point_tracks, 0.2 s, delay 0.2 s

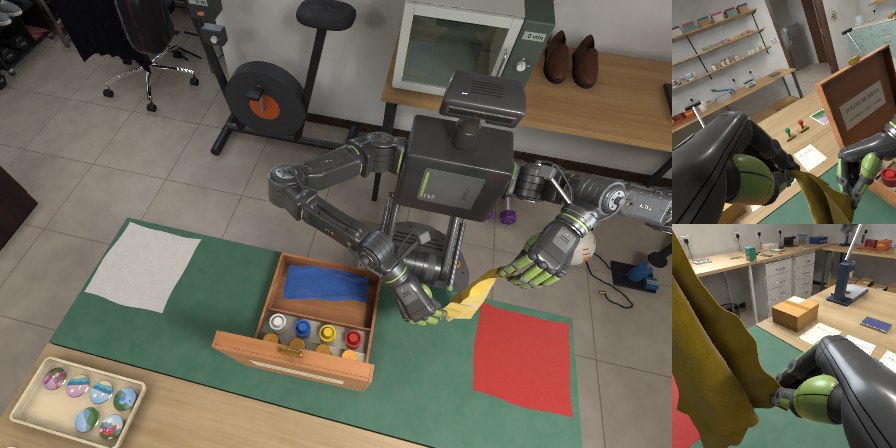R 241 203 944, 62 40 68, 21 75 -63, 0, tips 18 47 125, 23 56 127, 7 50 126, -13 47 122, -27 49 109. L 343 98 803, -49 59 64, 45 -45 77, 0, tips 13 -47 122, 23 -50 126, 3 -45 124, -12 -47 122, -28 -48 110. Base. Camera 1864, 1 -54 -84
0: (412.6, 295.4, 0.863)
1: (436.1, 305.6, 0.951)
2: (439.2, 313.1, 0.938)
3: (0.018, 0.047, 0.125)
4: (0.023, 0.056, 0.127)
5: (0.007, 0.050, 0.126)
6: (-0.013, 0.047, 0.122)
7: (-0.027, 0.049, 0.109)
10: (557.2, 237.7, 0.726)
11: (507.3, 269.3, 0.811)
12: (506.1, 274.7, 0.795)
13: (0.013, -0.047, 0.122)
14: (0.023, -0.050, 0.126)
15: (0.003, -0.045, 0.124)
16: (-0.012, -0.047, 0.122)
17: (-0.028, -0.048, 0.110)
base: (0.000, 0.000, 0.000)

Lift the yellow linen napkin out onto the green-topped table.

0: (415.8, 270.9, 0.857)
1: (428.3, 289.5, 0.952)
2: (431.5, 296.9, 0.939)
3: (0.020, 0.081, 0.106)
4: (0.019, 0.033, 0.117)
5: (0.005, 0.038, 0.120)
6: (-0.013, 0.048, 0.122)
10: (560.9, 234.5, 0.746)
11: (516.3, 266.4, 0.835)
12: (514.6, 271.9, 0.821)
13: (0.019, -0.074, 0.108)
14: (0.018, -0.029, 0.116)
15: (0.006, -0.038, 0.120)
